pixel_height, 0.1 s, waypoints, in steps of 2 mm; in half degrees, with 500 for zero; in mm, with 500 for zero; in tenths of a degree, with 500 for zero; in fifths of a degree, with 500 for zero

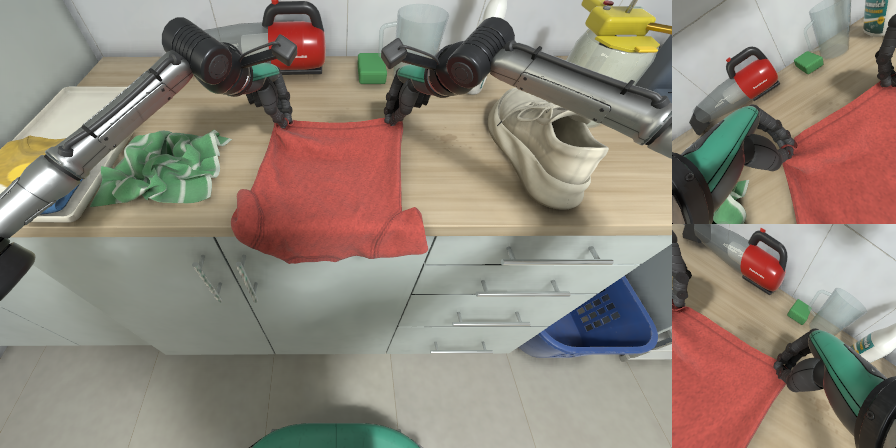R 109 361 524, -21 97 8, -11 -11 99, 0, tips 16 47 122, 24 53 125, 6 53 124, -10 43 56, -22 42 51. L -100 358 522, 22 97 8, -10 11 -99, 0, tips 16 -40 124, 23 -52 125, 8 -53 125, -10 -43 56, -22 -42 51. Base. Head 0 46. Camera 1295, 0 79 61, 100 0 0

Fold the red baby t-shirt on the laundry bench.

R393119467500500499501t501515493i498491496m500492495r500500500l501498502 L282118468502500500500t502479491i498511495m498510495r500500500l500500500 B528500499 E502500
